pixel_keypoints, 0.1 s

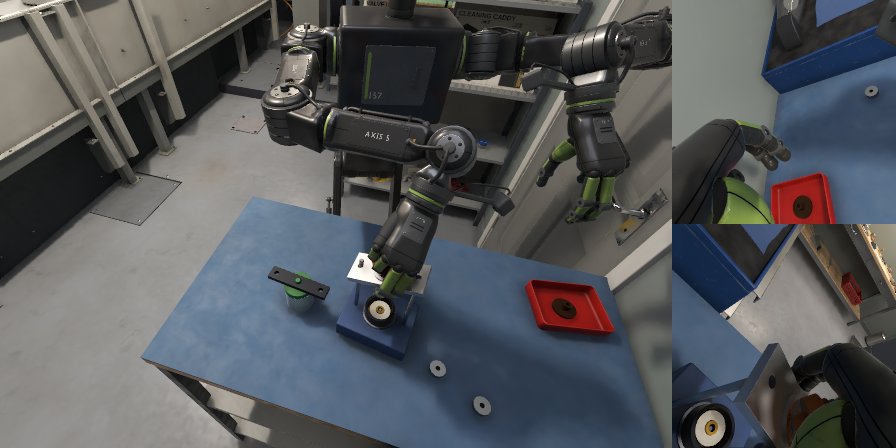R 89 89 543, -28 58 76, -35 68 -65, 38, tips 20 18 124, 24 71 124, 7 72 125, -10 43 56, -22 42 51. L 382 -45 551, -2 67 74, -20 -73 65, 74, tips 15 -2 124, 24 -91 126, 7 -91 126, -10 -40 66, -21 -39 59. Base. Camera 639, 2 -67 -74

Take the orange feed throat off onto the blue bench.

R589504471557553467551582483t500539487i499484496m499481492r500500500l501499501 L764365502703430504740487498t500500500i500500500m500499500r500500500l500500500 B500500500
